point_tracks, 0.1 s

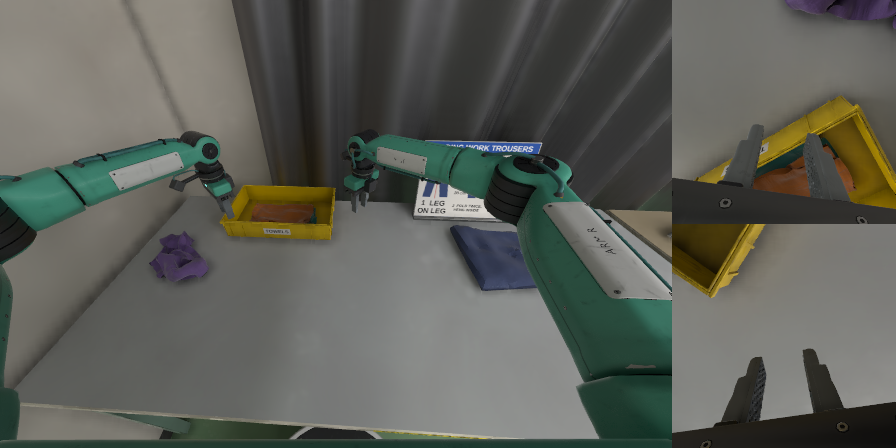R 79 -61 760, 0 74 67, 72 -46 51, 34. L -344 -40 715, 0 74 68, -69 -49 53, 37. Base. Head 0 42. Camera 628, 0 -74 -67
0: (361.1, 172.9, 0.680)
1: (352.9, 208.2, 0.746)
2: (363.7, 201.4, 0.774)
10: (212.0, 177.0, 0.634)
11: (222.2, 206.2, 0.730)
12: (230.0, 214.4, 0.700)
base: (0.000, 0.000, 0.000)
head: (-0.001, 0.733)

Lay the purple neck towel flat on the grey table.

0: (361.1, 172.8, 0.680)
1: (352.9, 208.2, 0.746)
2: (363.7, 201.3, 0.774)
10: (192.5, 179.9, 0.624)
11: (205.3, 209.2, 0.720)
12: (212.5, 217.6, 0.689)
